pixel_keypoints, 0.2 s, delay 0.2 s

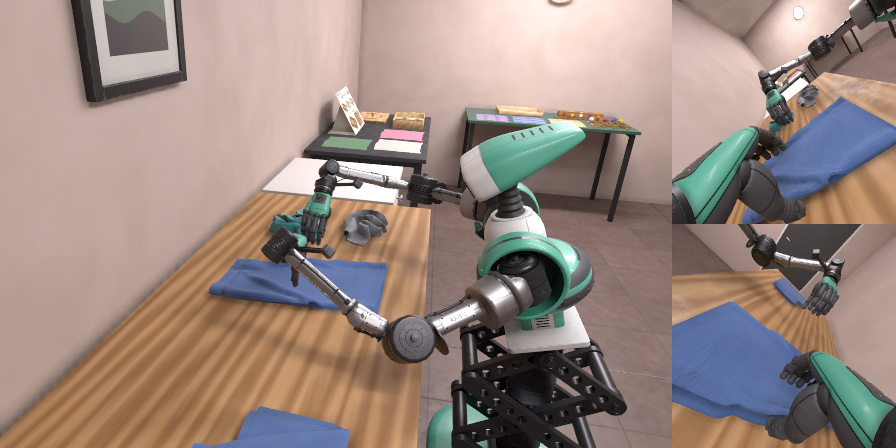R -52 41 1546, -12 95 30, -19 27 -94, 56, tips 15 11 124, 21 82 126, 4 82 125, -12 83 121, -28 85 109. L -95 111 1251, -2 71 71, -11 70 -70, 75, tips 15 -2 124, 21 -92 125, 4 -92 125, -13 -92 122, -28 -94 108. Base. Camera 1540, 3 -92 -39

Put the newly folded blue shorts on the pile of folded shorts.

R487463500485514497480523503t500500500i500500500m500500500r500500500l500500500 L459509549453583527463550534t500501500i500500500m500500500r500500500l500500500 B500500500
